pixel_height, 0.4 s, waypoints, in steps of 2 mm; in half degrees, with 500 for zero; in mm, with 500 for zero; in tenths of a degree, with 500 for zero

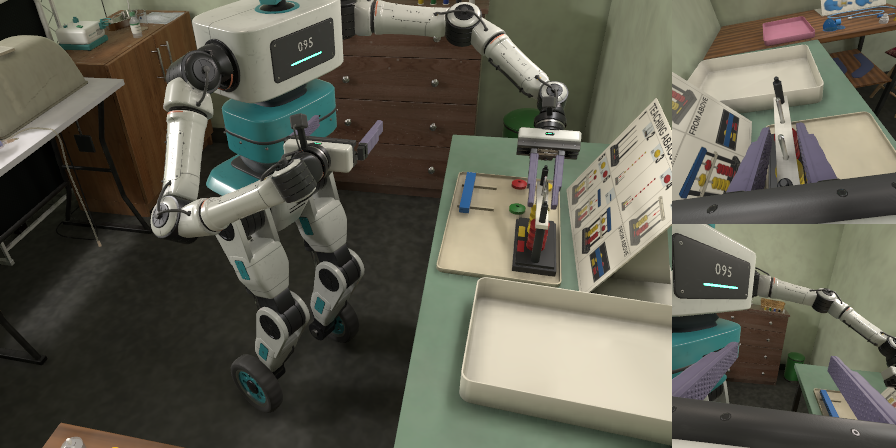R -10 535 1094, 35 7 93, 94 -3 -35, 128. L 401 711 1040, -24 54 -81, -96 0 28, 36. Base. Camera 1645, -3 58 81, 100 6 0

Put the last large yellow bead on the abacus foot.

R345124555 L546168495500499500500 B500500500
